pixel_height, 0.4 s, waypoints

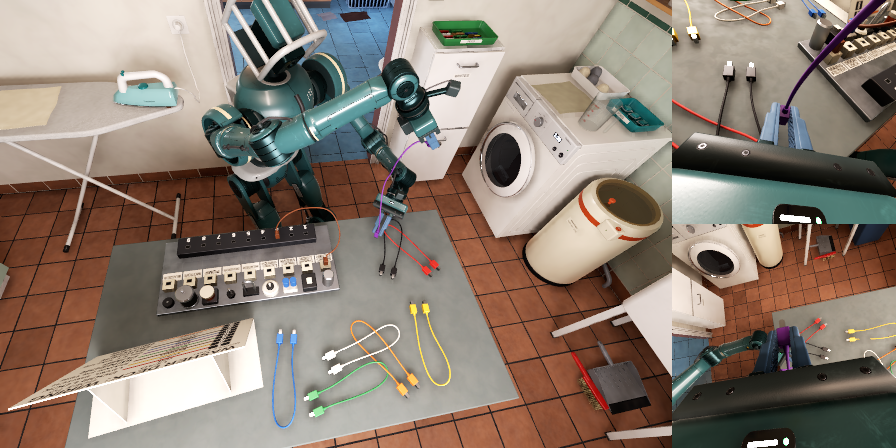R 269 518 617, 58 80 12, 20 1 -98, 17. L 202 914 606, -41 54 -73, -87 1 49, 13. Base. Camera 968, 5 82 57, 100 -6 0

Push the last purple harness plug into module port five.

R449105561500549480483 L384210171500500500487 B500500499
